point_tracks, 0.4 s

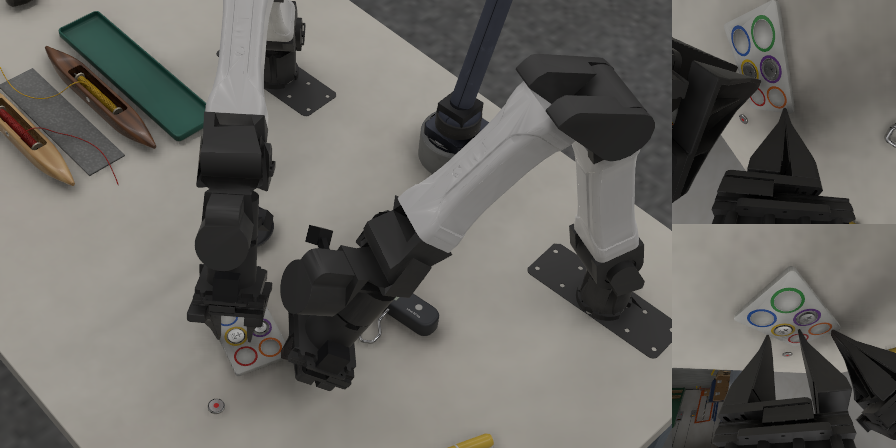R -123 130 1364, -6 92 38, 100 8 -3, 35. L -59 152 1350, -52 63 58, 85 34 40, 0. Camera 1145, 2 -65 -76
0: (236.5, 239.4, 1.319)
1: (211.4, 328.1, 1.364)
2: (256.3, 331.8, 1.363)
10: (337.5, 289.3, 1.281)
11: (292.9, 351.2, 1.354)
12: (278.5, 346.3, 1.346)

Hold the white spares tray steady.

0: (236.8, 239.0, 1.319)
1: (216.1, 327.9, 1.365)
2: (252.9, 330.8, 1.364)
10: (337.5, 289.2, 1.281)
11: (293.1, 351.1, 1.354)
12: (278.3, 346.1, 1.346)
